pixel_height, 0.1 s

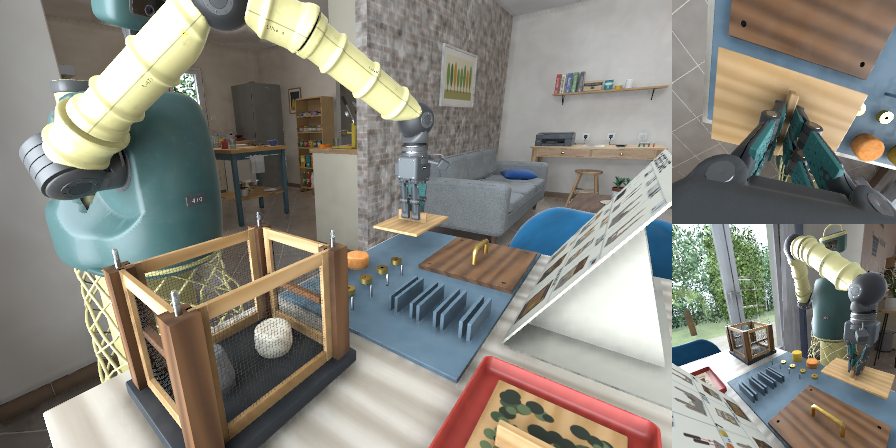R 197 224 825, 0 100 -1, -66 0 -75, 9. Base. Camera 328, -1 29 96, 100 3 0

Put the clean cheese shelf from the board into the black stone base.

R406202135500500501491 B500500500
